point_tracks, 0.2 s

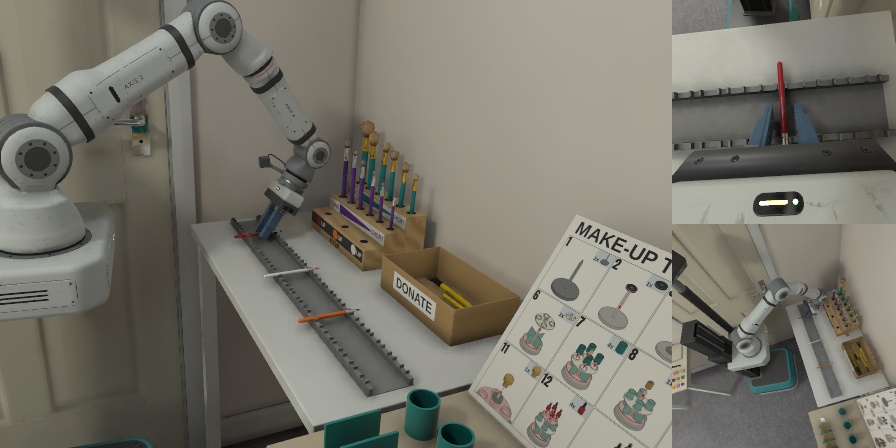R -174 17 1368, -53 85 6, -42 -32 85, 26. Camera 522, 4 -94 -35
0: (288.2, 187.3, 1.361)
1: (264.9, 233.6, 1.349)
2: (258.8, 227.2, 1.387)

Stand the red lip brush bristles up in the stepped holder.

0: (288.1, 187.1, 1.361)
1: (263.2, 231.8, 1.359)
2: (260.3, 228.7, 1.377)
